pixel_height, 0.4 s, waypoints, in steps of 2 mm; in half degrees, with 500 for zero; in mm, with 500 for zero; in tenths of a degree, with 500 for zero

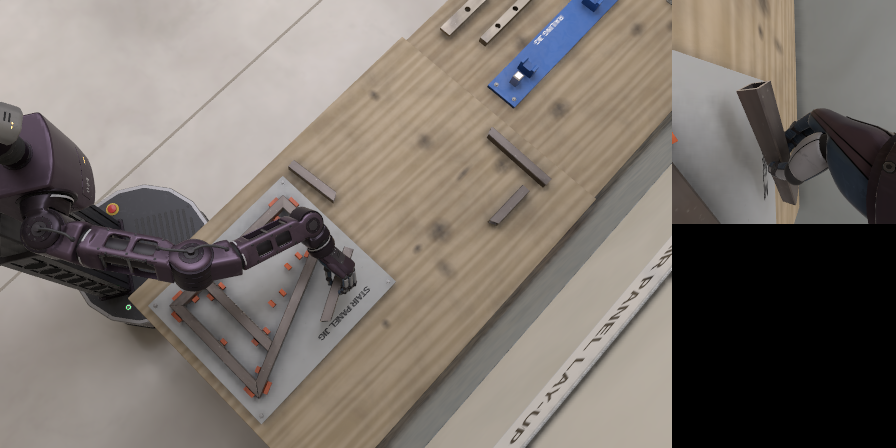R 5 1422 210, -14 80 -58, 97 0 -24, 20, tips 13 23 104, 17 56 106, 4 56 105, -11 51 102, -23 52 92. Base. Camera 2347, 0 97 25, 100 0 0

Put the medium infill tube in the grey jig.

R337282463500499499485t498518494i500490497m500496498r501496499l500500500 B469468516
